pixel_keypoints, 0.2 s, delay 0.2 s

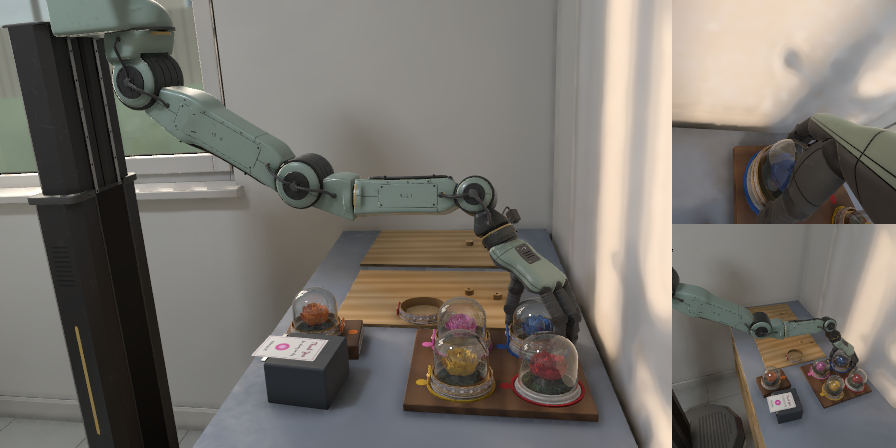R 367 186 1071, 7 96 27, 62 17 -77, 99, tips 20 -3 149, 27 115 150, 5 116 150, -16 111 145. Base. Camera 550, -8 -96 -27

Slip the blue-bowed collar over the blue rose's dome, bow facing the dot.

R701568503674646501728675505t500500500i500500500m500500500r500500500 B500500500
